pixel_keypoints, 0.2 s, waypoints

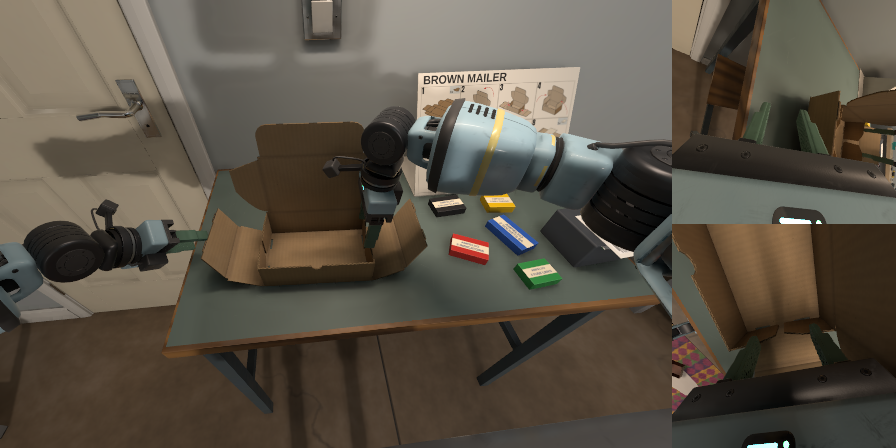R 64 8 573, -8 69 72, -7 -73 68, 69. L -299 36 586, 44 -2 90, 80 -44 -40, 39. Base. Head -6 47. Camera 504, 0 -68 -73

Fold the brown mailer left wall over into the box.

R541444511533537506527487513 L297531499367515500351532500 B500500500
